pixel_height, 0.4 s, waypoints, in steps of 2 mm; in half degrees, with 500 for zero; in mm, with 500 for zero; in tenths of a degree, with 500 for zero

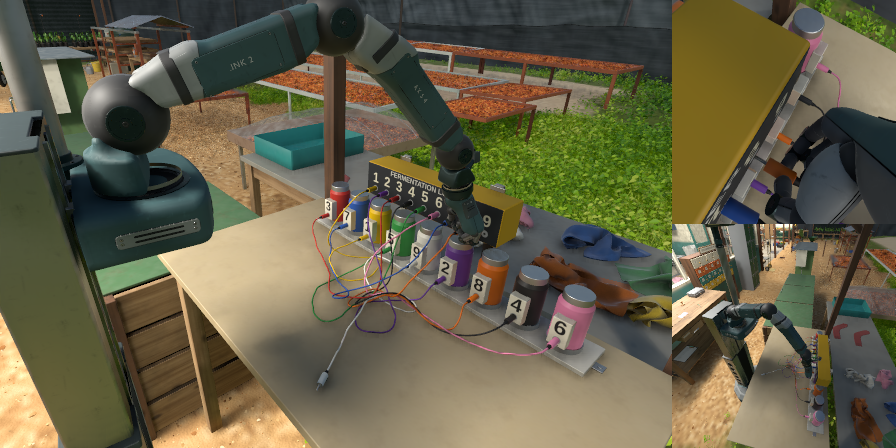R 294 472 869, -11 79 60, 52 56 -65, 0, tips 16 36 104, 19 58 107, 5 40 64. Base. Camera 1540, 0 46 89, 100 0 0

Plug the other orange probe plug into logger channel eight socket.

R457232534t504518490i504480487m500500500 B500500500
